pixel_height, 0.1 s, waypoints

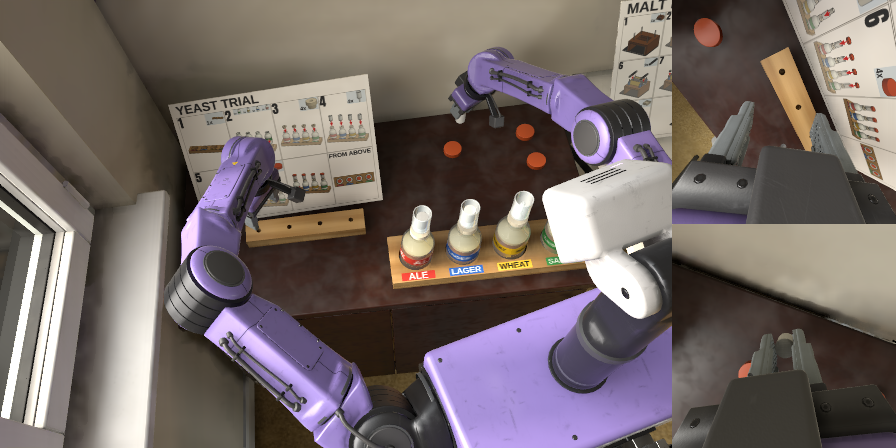R 173 1128 886, -19 94 28, 83 0 56, 21. L -268 1044 594, -11 99 7, 52 0 85, 64. Base. Camera 1193, -10 88 47, 99 11 0

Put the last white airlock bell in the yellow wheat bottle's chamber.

R460108064500500500479 L237226131501470502500 B500500500
